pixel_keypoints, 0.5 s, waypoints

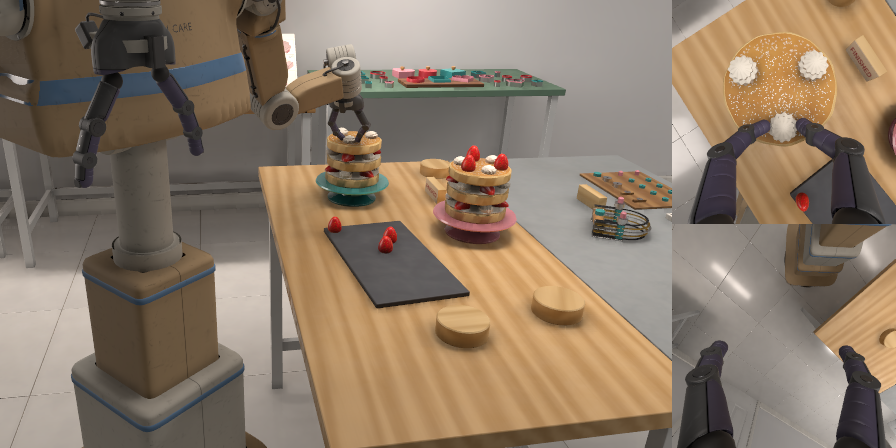R -211 -73 708, -3 92 40, 61 -30 73, 126, tips 0 -74 146, 0 74 147. L 38 -237 1741, 11 70 70, 94 16 -30, 29, tips 0 22 146, 0 -23 147. Base. Camera 1522, 3 -92 -40

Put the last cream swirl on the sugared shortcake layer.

R299233500250424500360379500i500500500 L508313500523371499503367501t500504500i500496500 B500500500
